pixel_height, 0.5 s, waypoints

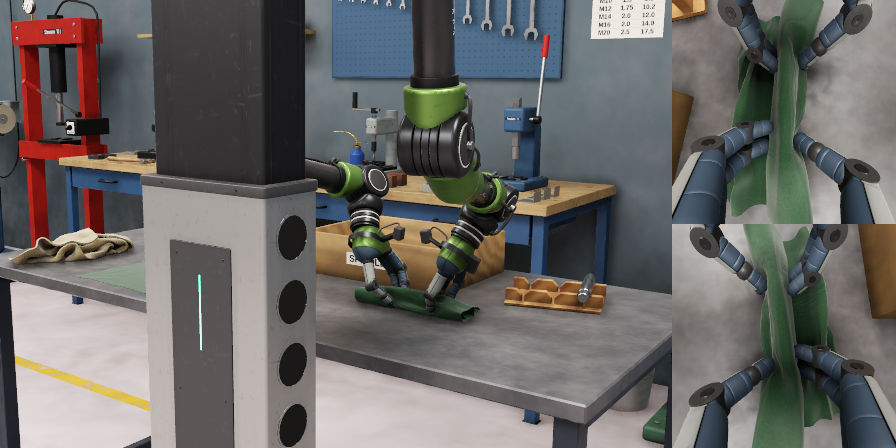R 196 436 1598, -28 90 34, 56 -14 82, 20, tips 0 -17 142, 12 17 145, -12 21 146. L 117 436 1650, 42 90 -13, -56 14 -82, 22, tips 0 18 142, 12 -20 145, -12 -22 145. Base. Camera 458, 0 17 99, 100 0 0

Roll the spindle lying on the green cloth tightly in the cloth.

R435302022501500499498t500498502i500501501m500497500 L393295022500500500483t500494500i500506500m500509499 B500500500
